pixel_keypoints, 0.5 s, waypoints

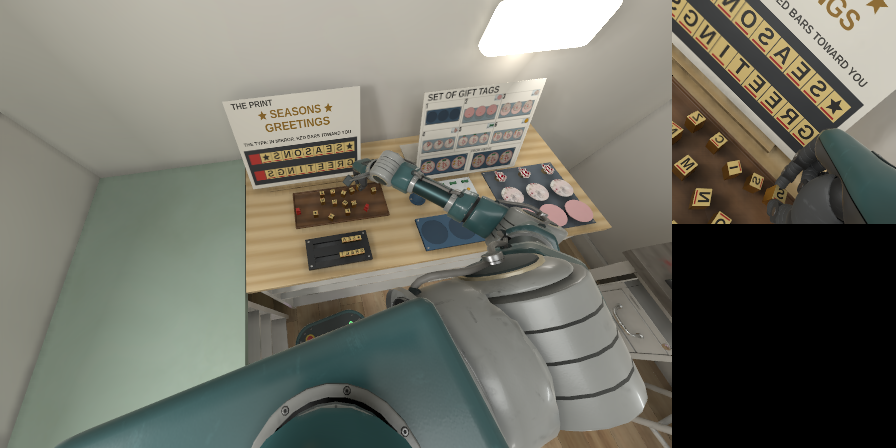R 82 -140 797, 0 44 90, -36 -84 41, 4, tips 15 33 124, 16 59 125, 6 44 70, -10 40 62, -21 40 55. Base. Head -20 64. Camera 1521, 0 -43 -90

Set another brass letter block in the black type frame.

R512449421511482435511477430t501511497i502488496m500500495r500501495l500501497 B500500500
